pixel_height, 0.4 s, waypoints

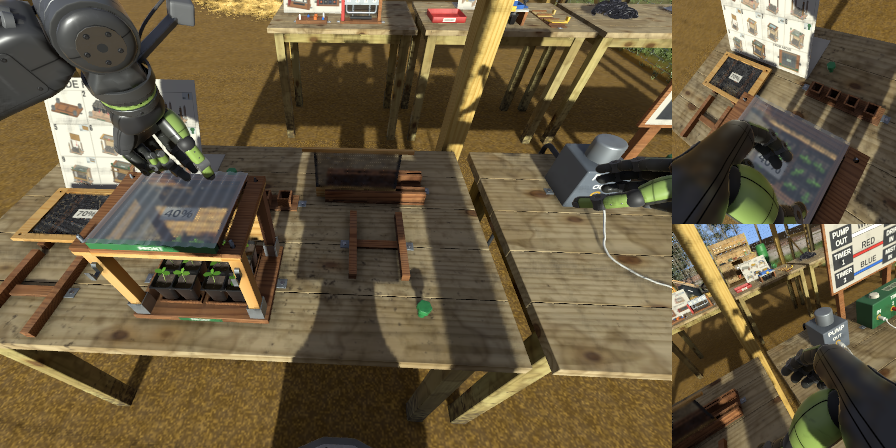R 376 293 339, -55 58 59, 73 0 68, 79, tips 15 0 124, 21 94 125, 4 94 125, -12 93 122, -28 95 107. L -216 296 380, 40 92 -3, 77 -35 -53, 46, tips 15 -16 124, 24 -77 126, 6 -76 126, -10 -40 66, -21 -39 60. Base. Head 2 48. Camera 608, 0 74 67, 100 0 0

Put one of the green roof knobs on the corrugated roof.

R596185315500500500501t500501500i500500500m501500500r500500500l500500500 L298203260515546515499t500499500i500501500m501500500r500500500l500500499 B500500500
